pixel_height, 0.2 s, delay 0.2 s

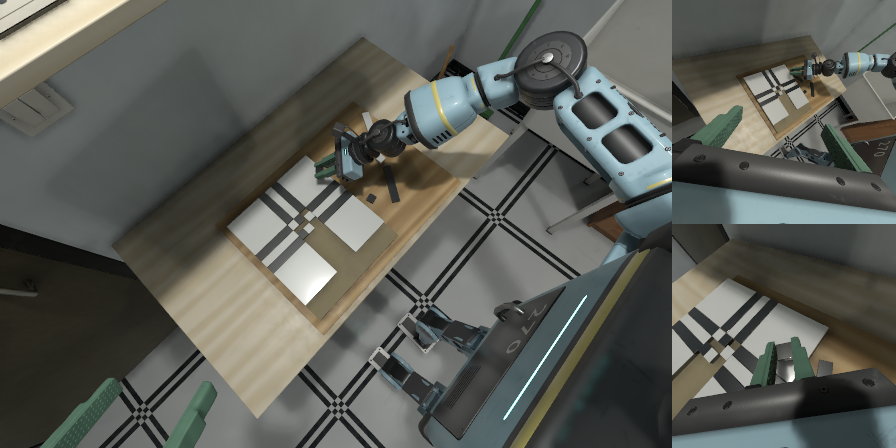R -53 729 400, -78 63 -3, -5 0 100, 21. L -191 350 -65, 16 67 73, 97 -25 1, 110. Base. Camera 806, -1 95 32, 100 1 0

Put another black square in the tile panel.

R322198071500448500492 L152395456 B500500500
